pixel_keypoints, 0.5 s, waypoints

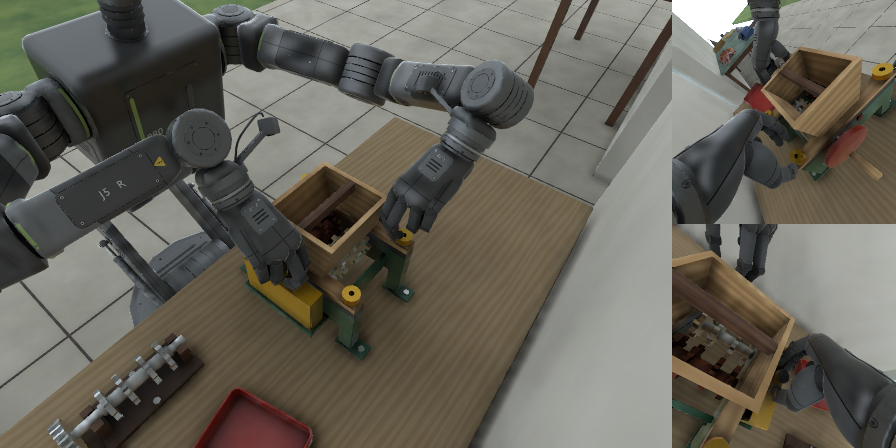R -83 66 616, -3 65 76, 78 48 -39, 31, tips 15 24 124, 24 70 126, 6 70 125, -10 40 67, -21 39 59. L 113 -4 650, -3 65 76, 79 -44 42, 36, tips 15 -21 124, 23 -72 125, 6 -72 125, -10 -40 66, -21 -39 60. Base. Camera 1455, 3 -65 -76

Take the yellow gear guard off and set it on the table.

R438484499432549501459578498t500500500i500500499m500500500r500500500l500500500 L584409500583483502556508499t500500500i500500500m500500500r500500500l500500500 B500500500
